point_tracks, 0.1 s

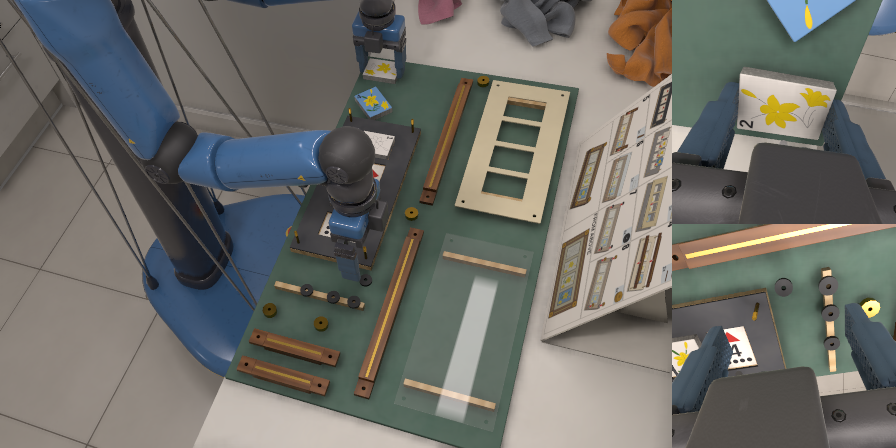R 40 35 1139, 11 57 82, -33 80 -51, 94. L 95 -325 1495, 11 57 82, -94 -21 28, 69. Base. Camera 1074, -11 -57 -82
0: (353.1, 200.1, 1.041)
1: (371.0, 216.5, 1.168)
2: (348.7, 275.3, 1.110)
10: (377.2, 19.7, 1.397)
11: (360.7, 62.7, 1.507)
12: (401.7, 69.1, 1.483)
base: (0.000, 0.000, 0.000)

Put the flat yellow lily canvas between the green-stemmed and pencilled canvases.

0: (353.1, 200.0, 1.041)
1: (371.0, 216.4, 1.168)
2: (348.7, 275.2, 1.110)
10: (376.7, 15.5, 1.388)
11: (362.5, 59.5, 1.497)
12: (399.1, 65.2, 1.475)
